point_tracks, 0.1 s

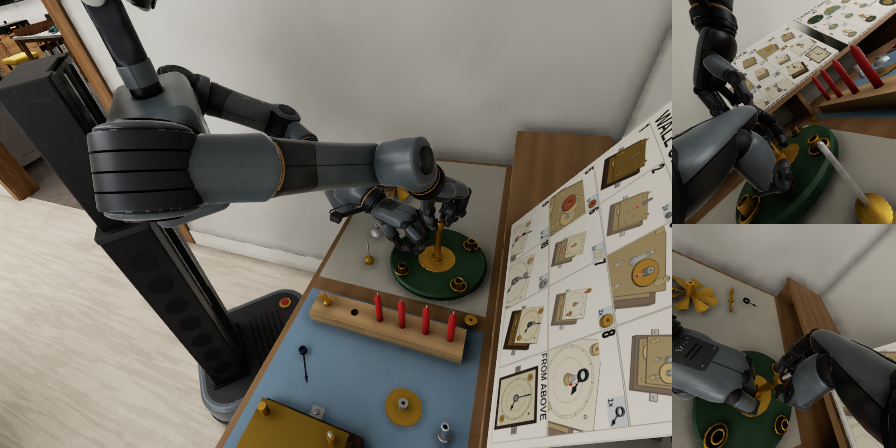R 209 -6 716, 13 74 65, 82 -45 35, 13, tips 15 31 123, 25 62 125, 6 60 124, -13 41 60. L 178 62 788, 52 83 21, -51 11 85, 8, tips 17 -27 105, 25 -61 109, 6 -44 75, -13 -40 67. Base. Camera 629, -14 -74 -66
0: (442.4, 169.9, 0.638)
1: (432.4, 223.6, 0.710)
2: (444.3, 216.2, 0.722)
3: (0.015, 0.031, 0.123)
4: (0.025, 0.062, 0.125)
5: (0.006, 0.060, 0.124)
6: (-0.013, 0.041, 0.060)
10: (388.6, 205.5, 0.763)
11: (410.6, 250.9, 0.800)
12: (419.6, 250.4, 0.776)
13: (0.017, -0.027, 0.105)
14: (0.025, -0.061, 0.109)
15: (0.006, -0.044, 0.075)
16: (-0.013, -0.040, 0.067)
base: (0.000, 0.000, 0.000)

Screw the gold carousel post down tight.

0: (442.9, 170.7, 0.638)
1: (434.1, 221.8, 0.715)
2: (443.3, 218.9, 0.718)
3: (0.019, 0.049, 0.117)
4: (0.024, 0.051, 0.121)
5: (0.006, 0.053, 0.121)
6: (-0.013, 0.041, 0.058)
10: (388.9, 207.4, 0.767)
11: (410.2, 252.5, 0.806)
12: (420.9, 251.8, 0.777)
13: (0.017, -0.021, 0.107)
14: (0.025, -0.061, 0.108)
